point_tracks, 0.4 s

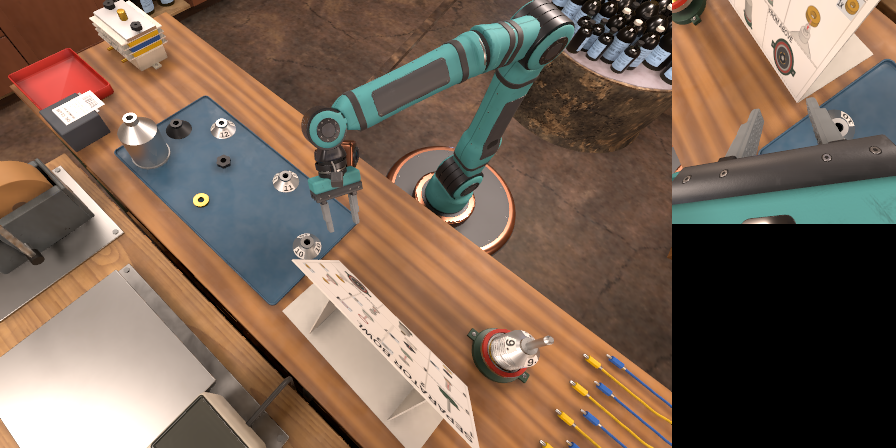R 16 -4 844, 19 89 41, -92 31 -25, 54. Base. Camera 874, 8 -46 -88
0: (332.1, 173.1, 0.794)
1: (356.2, 216.4, 0.853)
2: (327.4, 226.2, 0.835)
base: (0.000, 0.000, 0.000)

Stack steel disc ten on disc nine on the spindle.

0: (296.4, 188.3, 0.835)
1: (321.6, 228.6, 0.894)
2: (293.3, 238.0, 0.876)
